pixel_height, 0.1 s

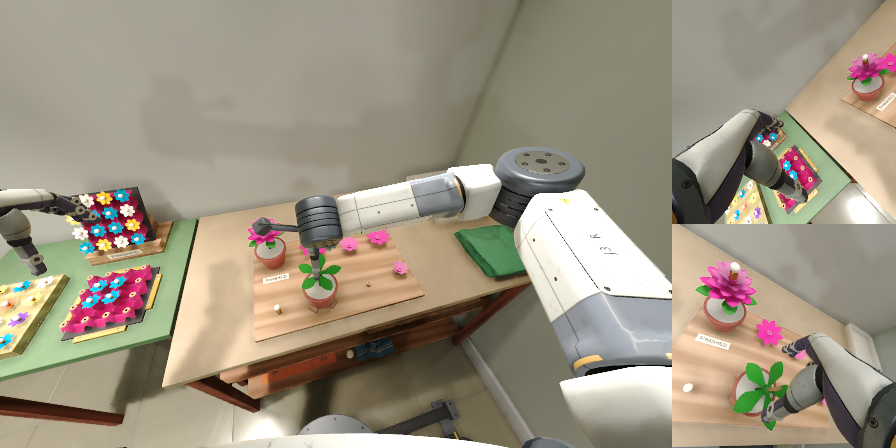R -45 458 339, -2 99 -11, 1 11 99, 94, tips 15 -8 124, 24 100 126, 6 102 126, -10 40 66, -22 40 59. L -483 306 264, 0 100 0, 2 0 -100, 96, tips 15 12 123, 21 -106 124, 4 -106 125, -13 -107 122, -28 -104 102. Base. Head -1 45. Camera 641, 0 71 71, 100 0 0

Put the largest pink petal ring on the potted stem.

R315240201502484504495t500502500i500500499m500497499r500501500l500500500 L066240334 B500500500 E501500
